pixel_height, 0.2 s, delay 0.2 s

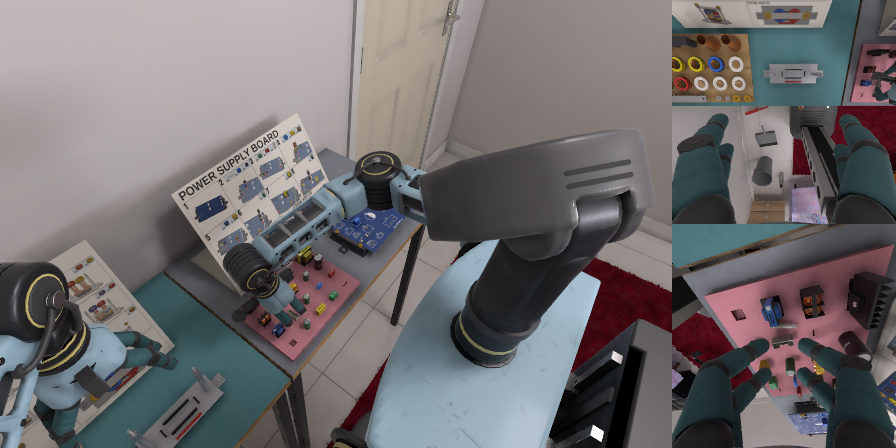R -96 751 439, 24 95 20, -64 0 77, 29, tips 18 -23 131, 19 22 131, -19 22 131, -19 -22 131. L -270 496 163, 0 100 0, 61 0 79, 112, tips 19 66 131, 19 -66 131, -19 -66 131, -19 66 131. Base. Camera 814, 1 73 68, 100 -2 0

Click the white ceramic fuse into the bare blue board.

R287310046500500500501t500500500i500500500m500500500r500500500 L115393319 B500500500
